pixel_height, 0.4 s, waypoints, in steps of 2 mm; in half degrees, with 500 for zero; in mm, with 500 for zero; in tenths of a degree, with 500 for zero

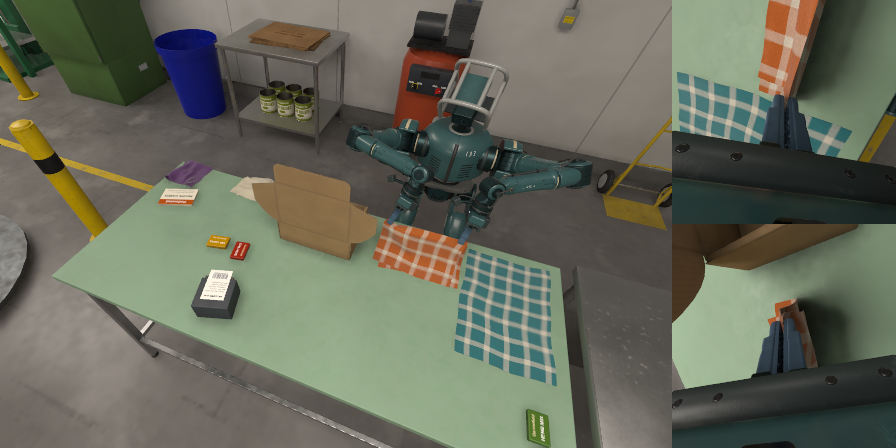R 222 889 835, -41 89 -20, 34 35 87, 3. L 461 888 745, -25 93 -27, 34 34 88, 2. Base. Camera 1857, 2 74 68, 100 -2 0

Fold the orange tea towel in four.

R390220462500501501497 L458238463499500500498 B500500500
